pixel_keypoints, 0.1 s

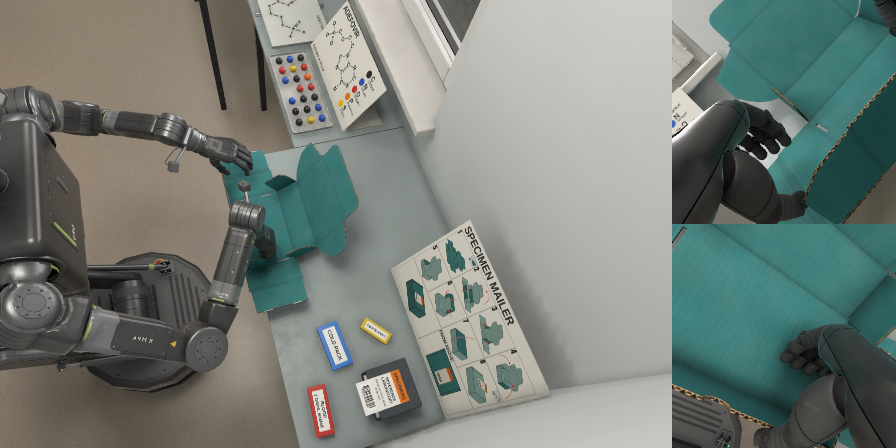R -246 62 1231, -60 42 68, 78 9 62, 73, tips 15 3 125, 21 90 125, 4 91 125, -12 91 122, -27 90 109. L -295 -156 1302, 23 42 88, -97 3 24, 49, tips 15 -15 124, 21 -79 125, 4 -79 125, -12 -80 122, -28 -82 109. Base. Camera 1200, 10 -42 -90

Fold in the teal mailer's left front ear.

R433508508399533509424536503t502510501i501508500m500499500r500500500l498504499 L373388496377423496402423498t500502500i500498500m500498500r500498500l500498500 B500500500
